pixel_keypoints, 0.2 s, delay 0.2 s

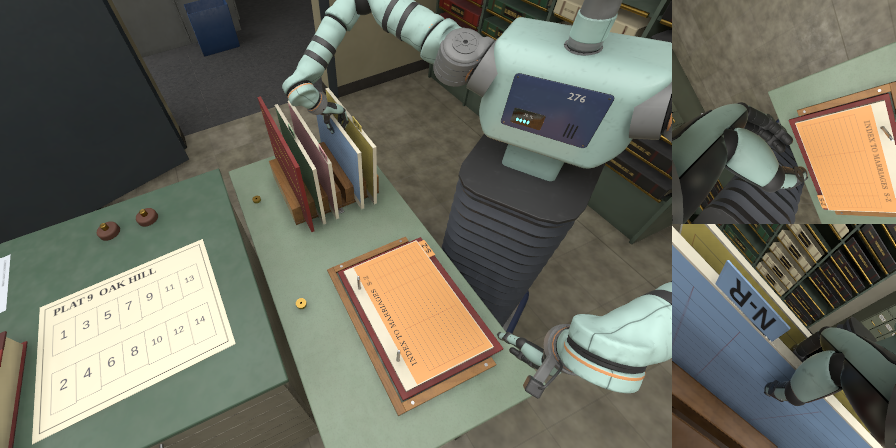R 0 -301 1131, 9 62 78, 91 -36 18, 7, tips 13 28 105, 18 48 106, 3 48 105. L 297 204 606, -43 -7 90, -69 -61 -38, 30, tips 12 -18 104, 17 -60 105, 3 -60 105. Base. Camera 1736, -9 -62 -78

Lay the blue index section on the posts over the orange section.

R494303492496355493501352492t504535482i498479489m500488494 L746725500t500500500i500500500m500500500 B500500500
